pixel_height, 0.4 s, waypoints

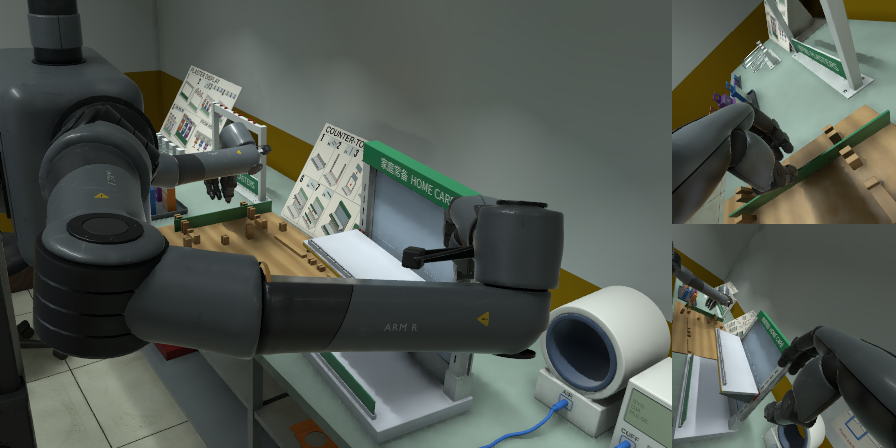R 168 354 701, 3 87 50, 5 -50 87, 50, tips 17 13 124, 27 80 125, 6 80 125, -16 80 121. L -270 679 1682, 0 100 1, 58 1 -82, 15, tips 16 -31 123, 25 -63 125, 6 -63 125, -14 -63 121. Base. Camera 764, 2 41 91, 100 -5 0

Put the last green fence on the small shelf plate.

R458261410500500500501t500500500i500500500m500500500r500500500 L224205055500500500501t500501500i500501500m500500500r500500500 B500500500
